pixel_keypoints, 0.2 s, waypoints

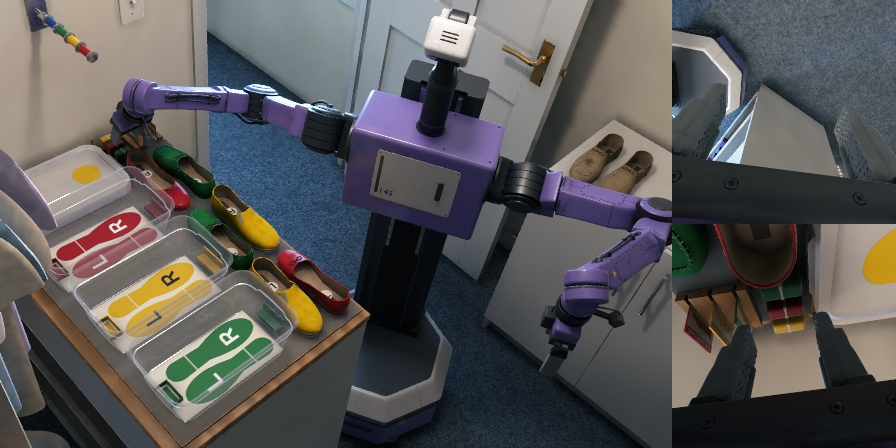R -558 -237 1934, -43 34 84, -69 47 -55, 51. L 446 261 1519, -11 69 72, -30 67 -68, 94. Base. Camera 2204, 11 -69 -72

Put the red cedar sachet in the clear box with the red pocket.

R298336502300358502277373502 L732634500 B500500500
